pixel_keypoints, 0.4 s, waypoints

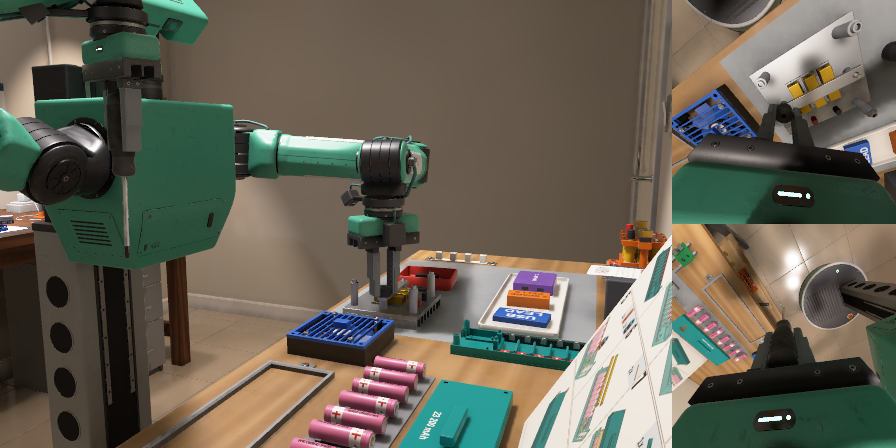R -259 -101 703, 0 99 15, -71 -11 69, 29. L 79 105 957, 1 99 15, 91 -7 42, 22. Base. Camera 309, -1 -99 -15

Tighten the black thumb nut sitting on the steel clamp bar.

R285223500293375515286375487 L546488500561590503532596497 B500499500
